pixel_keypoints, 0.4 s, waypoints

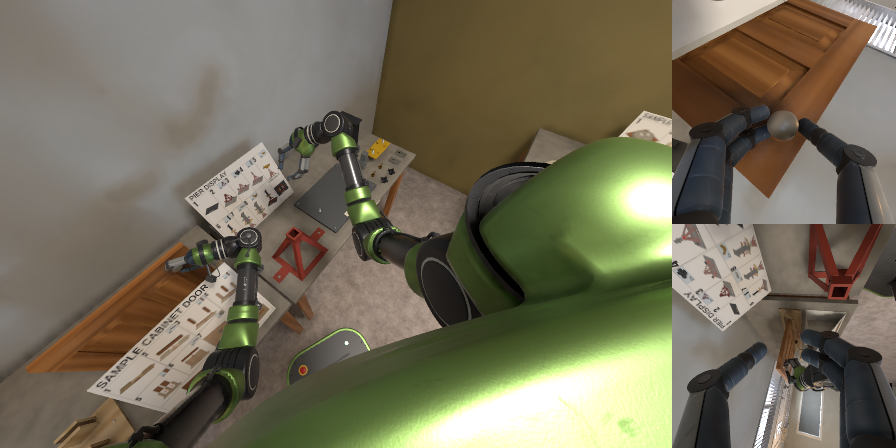R -170 -184 798, -55 67 50, 73 68 -10, 36, tips 0 -27 146, 12 26 146, -12 26 147. L -489 132 708, -89 36 28, -32 -7 -94, 27, tips 0 23 145, 12 -24 146, -12 -19 146. Base. Camera 960, 0 -52 -86

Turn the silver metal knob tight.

R467376499446413499455426500t500500500i500501500m500501500 L347557415331573503349555494t500504500i500497500m500492500 B500500500
